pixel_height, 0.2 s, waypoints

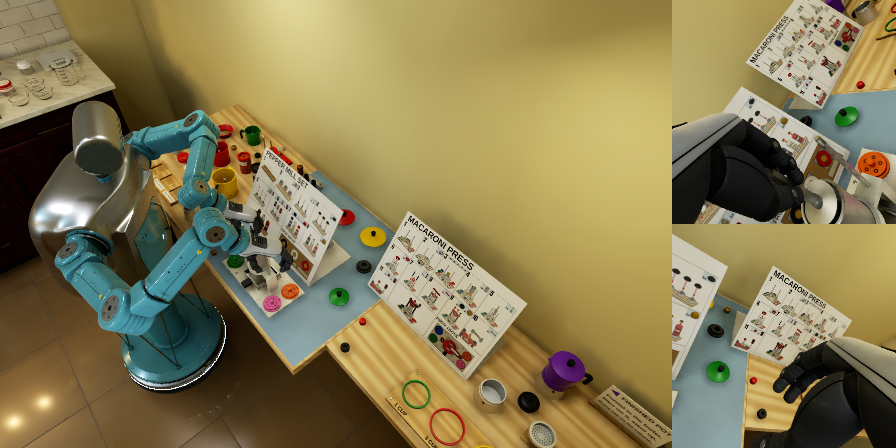R -171 875 633, 0 100 0, 99 0 17, 44, tips 15 17 124, 24 76 125, 6 76 125. L -260 968 821, 9 100 3, -98 9 -18, 0, tips 16 -41 124, 25 -55 125, 6 -56 125. Base. Camera 1199, 0 75 67, 100 0 0

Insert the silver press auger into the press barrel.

R269266324500500500499t500501500i500500500m500500500 L251237217499500501500t501486495i498507497m500508496 B500500500
